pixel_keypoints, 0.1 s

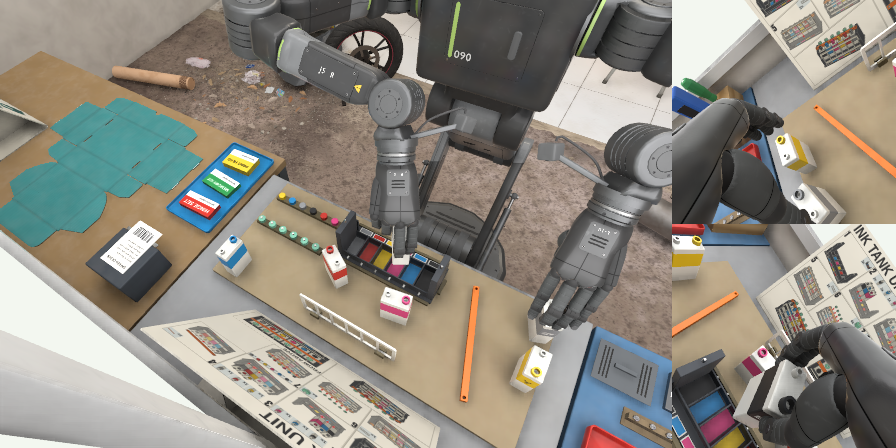R 116 15 676, 8 55 83, -5 83 -55, 49, tips 15 15 124, 24 79 125, 6 79 125, -11 43 56, -22 42 51. L 330 92 597, 8 56 83, 54 -72 44, 96, tips 15 12 123, 21 -106 124, 4 -106 125, -13 -107 122, -28 -104 102. Base. Camera 772, -8 -56 -83

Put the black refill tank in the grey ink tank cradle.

R595453489589499483582536499t501518497i500491499m500491498r500500500l500500500 L746528501721546501700634501 B500500500
